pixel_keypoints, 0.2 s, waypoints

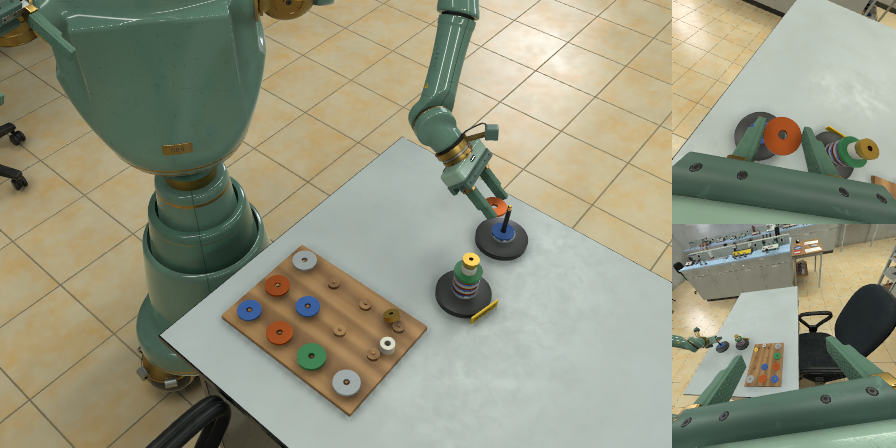R -394 -197 884, 74 67 5, -51 62 -60, 110. L 312 -40 1341, 63 73 25, -50 63 -59, 49. Base. Camera 1106, 0 -67 -74

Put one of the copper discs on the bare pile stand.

R134178500 L633394506665473512673445508 B500500500
